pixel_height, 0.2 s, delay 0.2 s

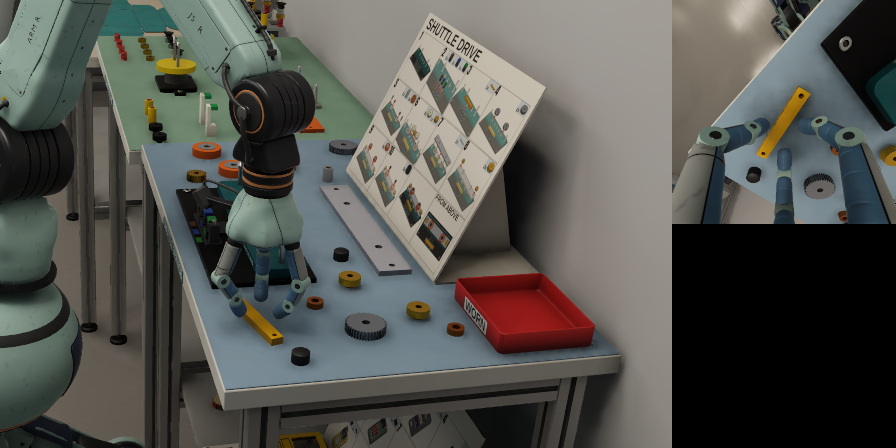R -46 608 1129, -1 100 1, 85 0 53, 38, tips 0 -27 147, 23 13 147, -23 14 146. Base. Camera 639, 3 40 91, 100 -8 0

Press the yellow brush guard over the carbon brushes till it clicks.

R259311015500500500500t500500500i500500500m500500500 B500500500
